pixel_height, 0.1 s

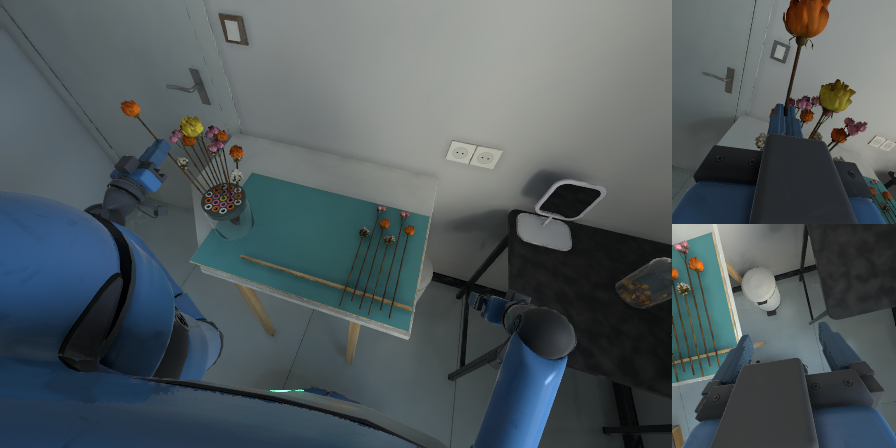R 364 654 243, 20 85 49, 93 0 -38, 94. L -424 472 576, 24 -7 97, 96 -16 -25, 4. Base. Head 22 54. Camera 834, 0 81 59, 100 0 0

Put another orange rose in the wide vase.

R495306179 L163148354500501500496 B500500500
